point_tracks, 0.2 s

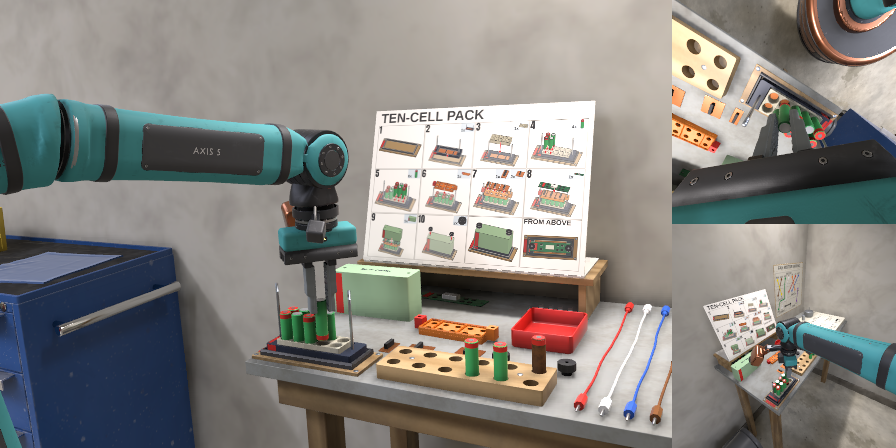R -22 122 1056, 5 98 21, -97 10 -24, 17. Base. Camera 412, -7 -98 -19
0: (315.7, 226.2, 1.031)
1: (332.1, 301.1, 1.061)
2: (308.7, 304.2, 1.052)
base: (0.000, 0.000, 0.000)

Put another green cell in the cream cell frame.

0: (316.3, 234.0, 1.031)
1: (330.4, 308.2, 1.063)
2: (311.3, 310.9, 1.055)
